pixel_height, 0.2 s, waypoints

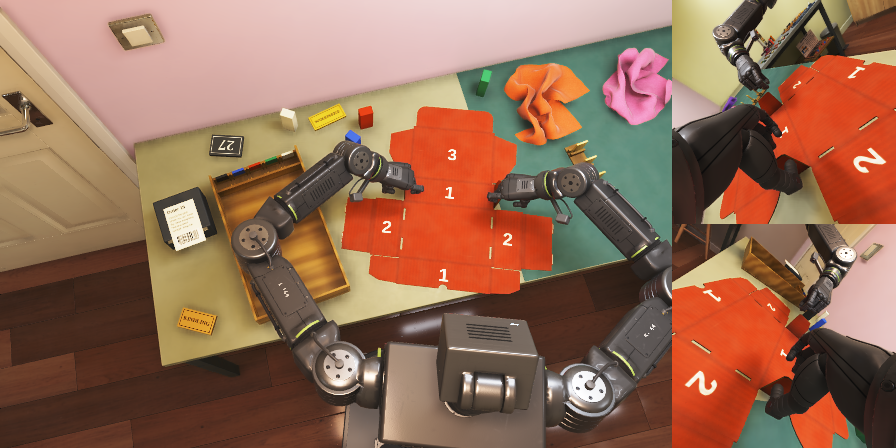R 340 1371 493, -13 99 2, -98 -13 16, 23, tips 14 15 90, 13 64 91, 5 37 62, -8 34 56, -18 33 50. L 100 1370 524, 14 99 -1, -99 14 9, 23, tips 13 -15 91, 13 -64 91, 5 -37 62, -8 -34 55, -18 -33 50. Base. Camera 1448, -4 95 31, 100 5 0

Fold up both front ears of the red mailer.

R510227075499500500500t500500500i500500500m500500500r500500500l500500500 L391214077499500500501t500500499i500500500m500500500r500500500l500500500 B500500500
